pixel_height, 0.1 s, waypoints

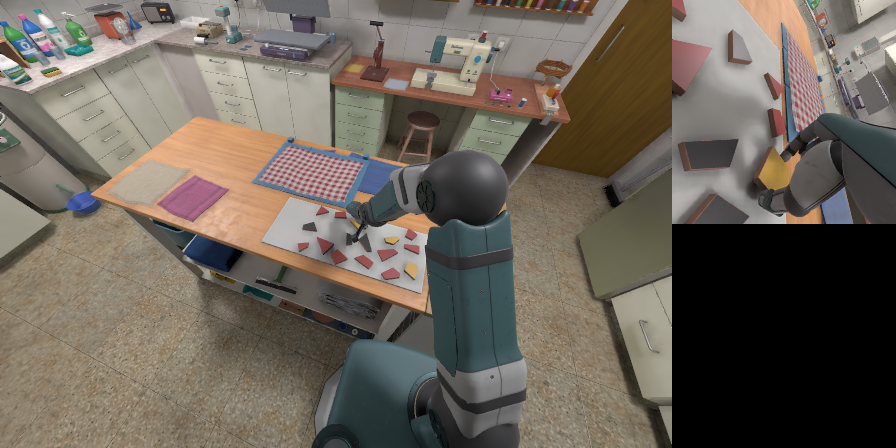R 86 702 540, 25 95 19, -56 -2 83, 27, tips 15 17 125, 15 74 125, 7 43 69. Base. Head 19 53. Camera 733, 0 80 60, 100 0 0

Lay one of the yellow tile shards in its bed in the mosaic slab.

R359218048500500500486t500504500i500497500m500500500 B500500500 E499499
